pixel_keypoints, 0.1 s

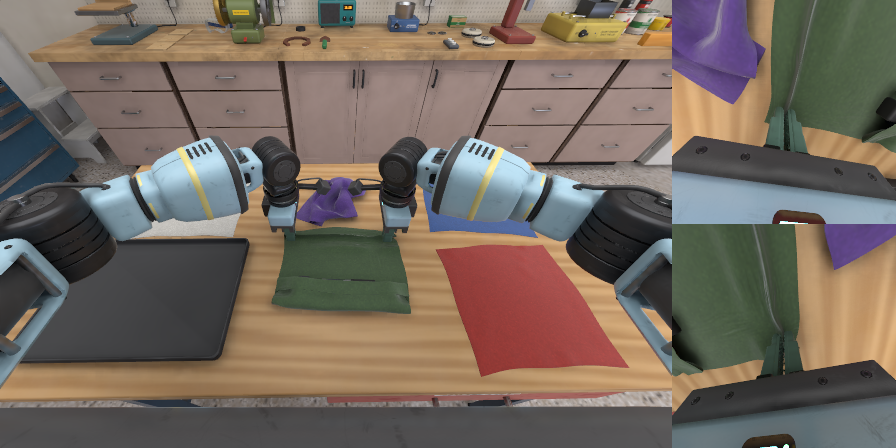R 123 27 623, 1 66 75, 0 -75 66, 4. L -108 25 624, 0 66 75, -1 75 -66, 4. Base. Head 0 49. Camera 1358, 0 -66 -75

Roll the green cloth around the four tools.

R558462499550524495549509503 L447460500453523496455507504 B500500500
